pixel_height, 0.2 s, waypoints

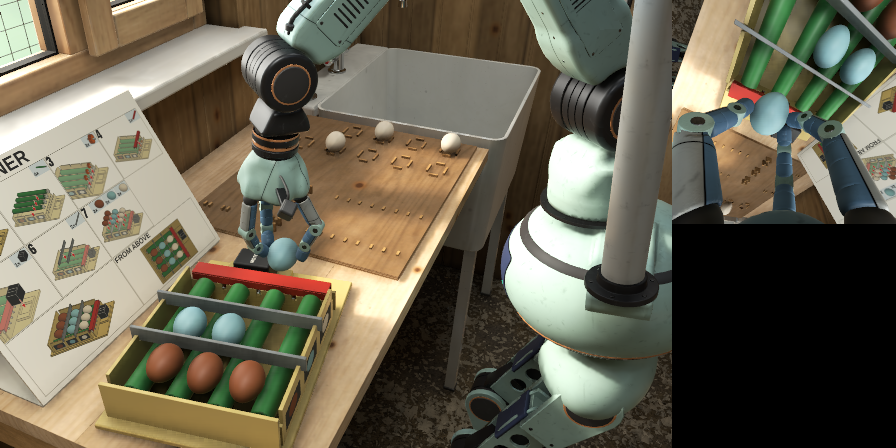R -92 506 726, -10 99 2, -96 -10 25, 30, tips 0 -46 147, 9 6 147, -11 7 148. Base. Camera 650, 0 55 84, 100 0 0

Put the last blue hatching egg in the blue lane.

R259263147499499502485t500506499i497496498m504498498
